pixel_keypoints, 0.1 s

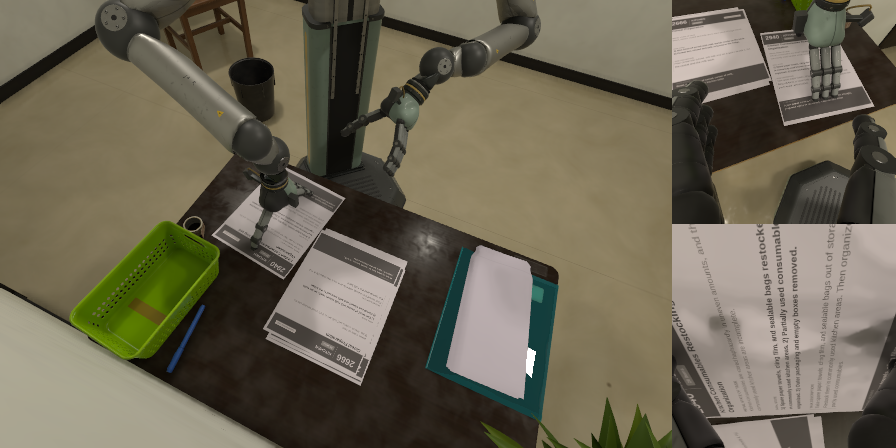R -140 -14 928, -4 53 85, 52 -71 47, 126, tips 0 -102 125, 23 102 129, 0 102 129, -23 101 129. L 76 -176 853, -64 75 18, -67 -65 37, 126, tips 0 76 145, 23 -74 147, 0 -74 147, -23 -74 147. Camera 784, 4 -53 -85

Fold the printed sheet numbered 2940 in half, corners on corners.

R441450505t500499499i500500499m500501499r500501499 L565325500r500500500
